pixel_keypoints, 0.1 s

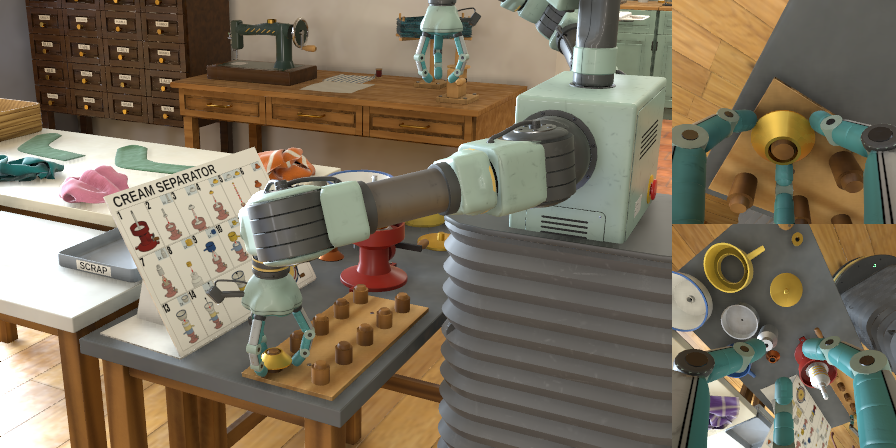R 225 -323 1898, 0 95 32, -1 32 -95, 39, tips 0 -28 146, 24 14 146, -24 14 146. L -102 218 1422, 0 95 31, -56 -26 79, 55, tips 0 35 147, 31 -18 146, -32 -18 147. Base. Camera 675, 0 -95 -32

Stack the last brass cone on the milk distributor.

R604193500601274502603280498t500500500i501500500m500500500 L435582497428674493447695501t500498500i498501500m503501500 B500500500
